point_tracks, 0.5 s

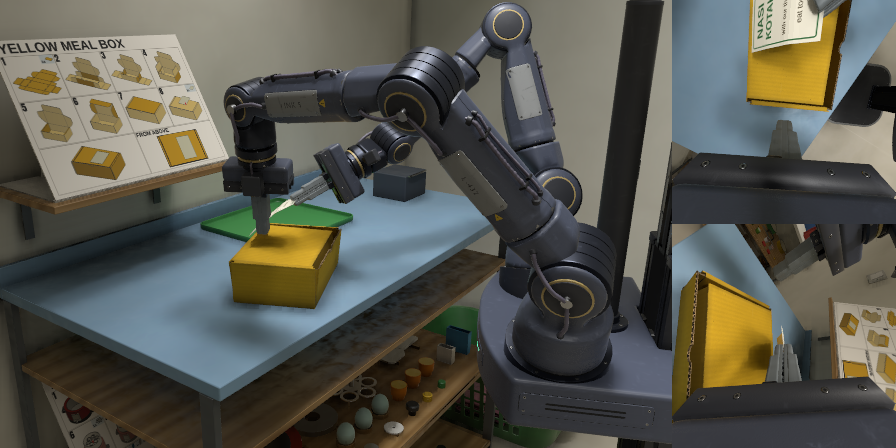R -74 -50 1290, -83 51 -22, -47 -86 -20, 0. L -128 3 1162, 3 88 47, 99 5 -16, 0. Base. Camera 1346, 1 -95 -31
0: (348.1, 166.8, 1.317)
1: (299.5, 201.7, 1.292)
2: (294.4, 192.6, 1.288)
10: (256.3, 161.2, 1.105)
11: (267.5, 225.2, 1.160)
12: (256.4, 224.6, 1.163)
base: (0.000, 0.000, 0.000)

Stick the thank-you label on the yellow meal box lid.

0: (353.8, 189.5, 1.329)
1: (306.1, 225.2, 1.304)
2: (300.5, 215.1, 1.300)
10: (256.9, 161.1, 1.108)
11: (267.8, 225.2, 1.162)
12: (256.7, 224.5, 1.165)
